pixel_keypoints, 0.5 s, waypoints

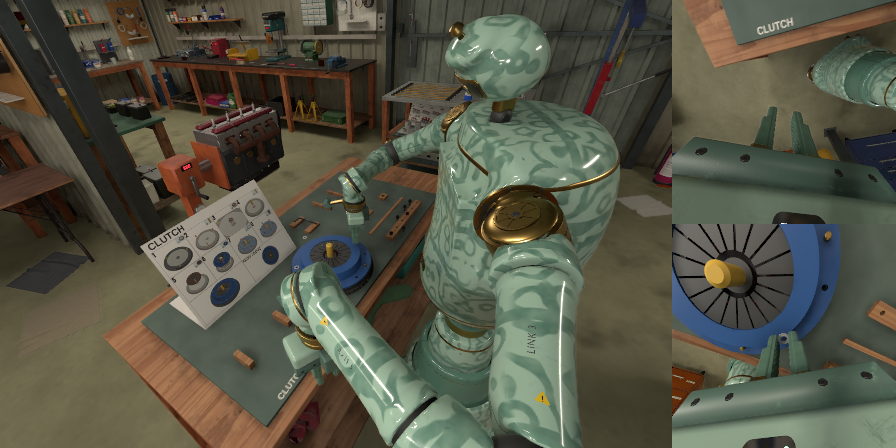R 64 46 1033, 7 80 59, -7 -59 80, 14. L -17 265 557, 7 80 59, 87 -34 36, 21. Base. Camera 750, -7 -80 -59

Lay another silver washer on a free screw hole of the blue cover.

R527489491529536496527530488 L483659500 B500500500
